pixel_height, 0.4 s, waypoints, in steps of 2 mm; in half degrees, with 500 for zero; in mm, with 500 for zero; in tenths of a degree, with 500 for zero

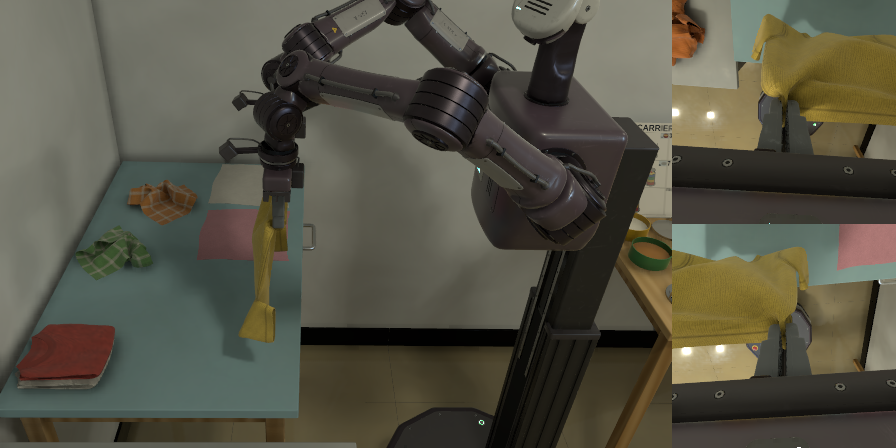R -83 643 1127, 0 100 0, -3 0 100, 4. L -79 644 936, -1 100 -1, -2 1 100, 3. Base. Camera 1868, 2 57 82, 100 -4 0

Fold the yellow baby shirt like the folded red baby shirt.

R305161620500500500502 L303212620500500500497 B500500500
